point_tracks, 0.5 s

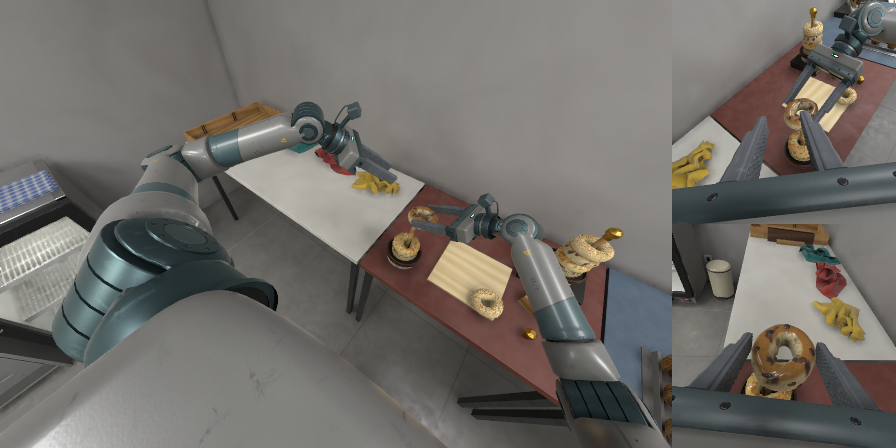R 288 -26 740, -57 -16 80, 74 -52 42, 85. L 148 -145 635, 81 31 49, 9 77 -63, 44. Base. Camera 809, 0 -63 -78
0: (460.6, 220.7, 0.644)
1: (413.6, 223.4, 0.718)
2: (432.2, 207.2, 0.762)
10: (355.0, 151.2, 0.576)
11: (390.7, 178.5, 0.615)
12: (385.3, 164.2, 0.655)
base: (0.000, 0.000, 0.000)

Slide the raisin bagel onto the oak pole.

0: (443.0, 238.6, 0.713)
1: (402.0, 239.2, 0.788)
2: (419.3, 223.7, 0.832)
10: (355.2, 151.2, 0.576)
11: (390.9, 178.5, 0.615)
12: (385.5, 164.2, 0.655)
